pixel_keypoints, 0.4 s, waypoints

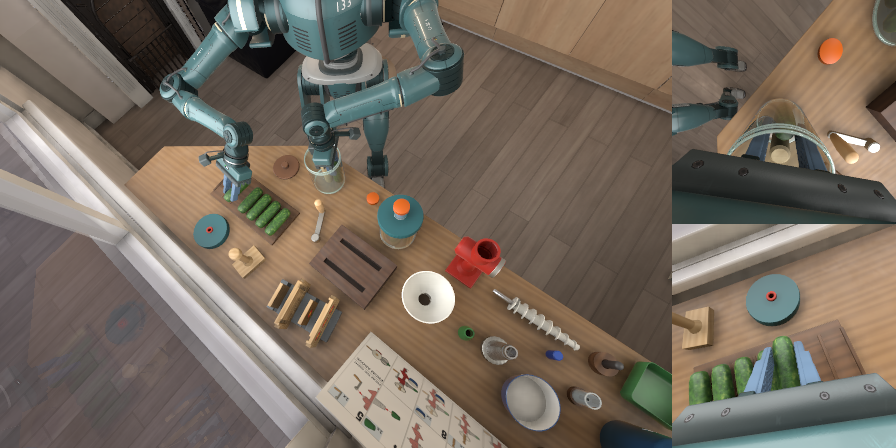R -328 -95 954, -32 69 65, -69 -64 34, 29. L -6 -174 915, 21 35 91, -17 93 -32, 32. Base. Camera 885, -14 -34 -93

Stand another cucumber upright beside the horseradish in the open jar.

R393408428402464439396453444 L487378501496426499498399503 B500500500
